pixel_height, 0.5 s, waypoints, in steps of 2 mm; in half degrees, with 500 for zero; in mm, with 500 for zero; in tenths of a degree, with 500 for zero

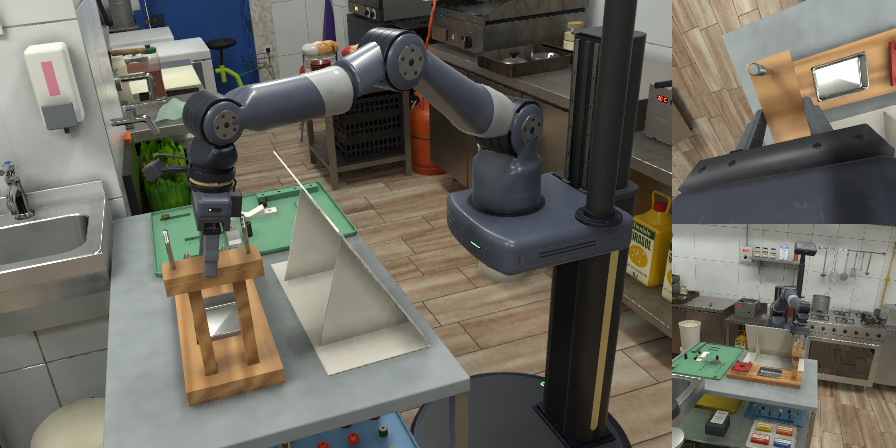R -237 460 860, -20 98 -6, -28 0 96, 53. Base. Camera 1556, -4 43 90, 100 8 0

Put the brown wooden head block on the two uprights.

R208266542500500500490 B500500500
